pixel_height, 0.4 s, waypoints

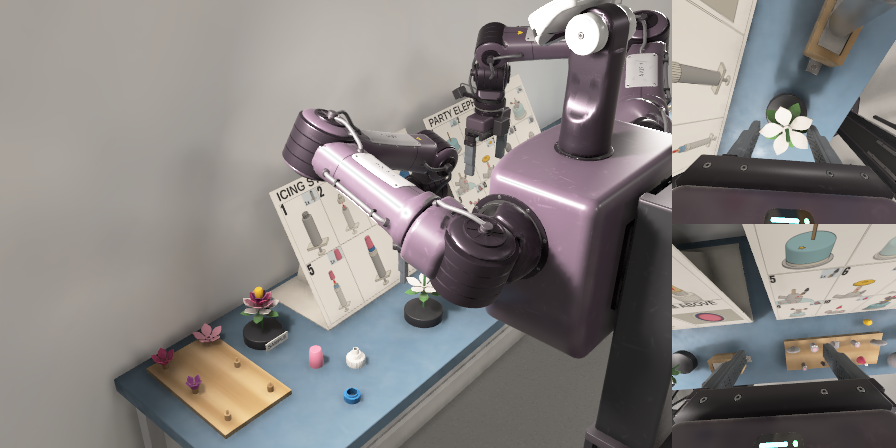R 319 726 1523, 0 100 0, 70 0 72, 110. L 145 836 1208, 0 100 0, 90 0 -44, 67. Base. Camera 922, -2 50 87, 100 3 0

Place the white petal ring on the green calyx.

R484160197499500501500 L421280086500501500515 B500500500
